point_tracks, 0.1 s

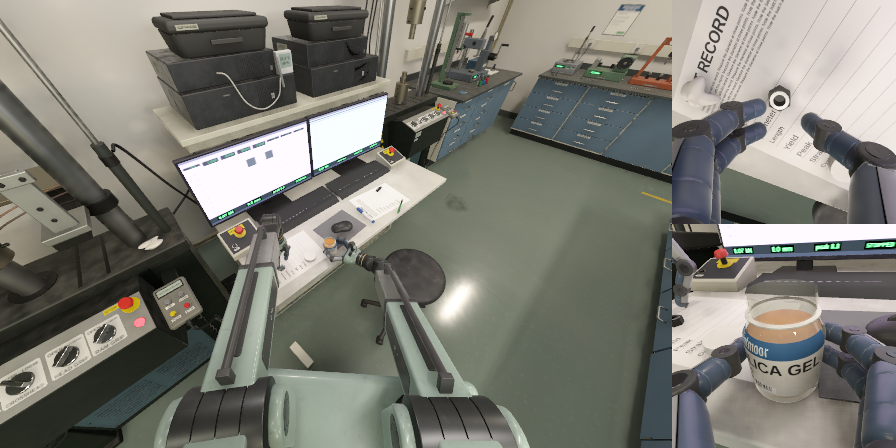R -24 105 1030, -83 -29 48, 55 -61 58, 57, tips 0 -37 145, 12 38 147, -12 38 147. L -228 164 964, 0 69 73, 37 -68 64, 30, tips 0 24 145, 12 -23 147, -12 -23 146. Camera 857, 0 -69 -72
0: (352.3, 255.1, 0.973)
1: (324.9, 251.5, 1.008)
2: (334.3, 240.3, 1.053)
3: (0.000, -0.037, 0.145)
4: (0.012, 0.038, 0.147)
5: (-0.012, 0.038, 0.147)
10: (276.7, 243.7, 0.877)
11: (285.0, 256.6, 0.980)
12: (279.0, 265.6, 0.949)
13: (0.000, 0.024, 0.145)
14: (0.012, -0.023, 0.147)
15: (-0.012, -0.023, 0.146)

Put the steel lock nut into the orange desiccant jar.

0: (352.3, 255.0, 0.973)
1: (325.9, 250.4, 1.012)
2: (333.5, 241.3, 1.048)
3: (0.000, -0.012, 0.138)
4: (0.012, 0.016, 0.142)
5: (-0.012, 0.016, 0.142)
10: (274.5, 244.7, 0.875)
11: (283.0, 257.6, 0.978)
12: (276.5, 267.0, 0.945)
13: (0.000, 0.025, 0.145)
15: (-0.012, -0.024, 0.146)
